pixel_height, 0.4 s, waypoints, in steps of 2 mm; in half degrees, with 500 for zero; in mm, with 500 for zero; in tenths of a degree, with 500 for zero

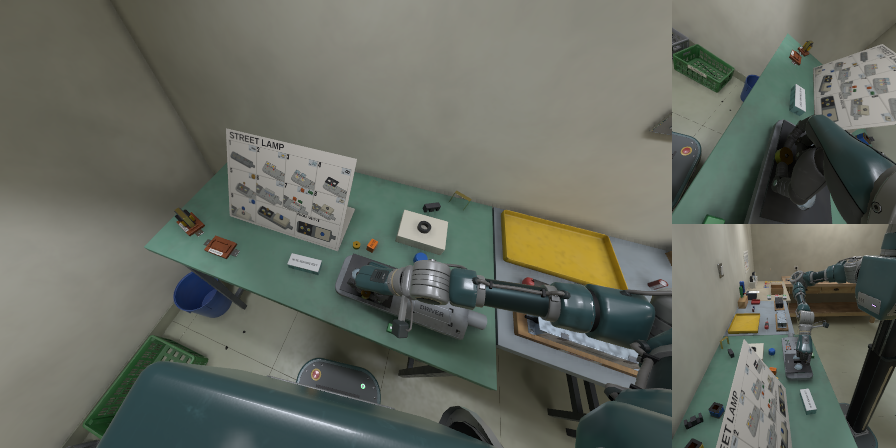R 80 616 194, -2 100 1, -88 -2 48, 11, tips 16 29 106, 17 64 108, 7 45 63, -10 43 56, -22 41 51. Base. Camera 1510, 0 82 57, 100 0 0

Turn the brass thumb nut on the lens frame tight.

R365293447500505500489t503514493i503484491m500500500r500500500l501499500 B500500499
